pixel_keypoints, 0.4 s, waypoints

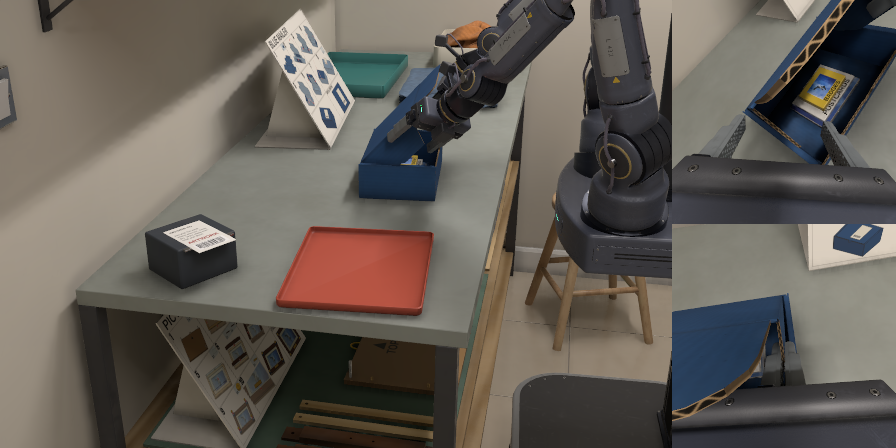R 199 -253 2019, -65 64 41, 21 -36 91, 2. L 158 -171 1826, -52 40 75, 85 17 50, 90. Base. Camera 1540, -2 -91 -40

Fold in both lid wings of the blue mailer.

R623278500585336498587330501 L597345492588398492549345512 B500500500
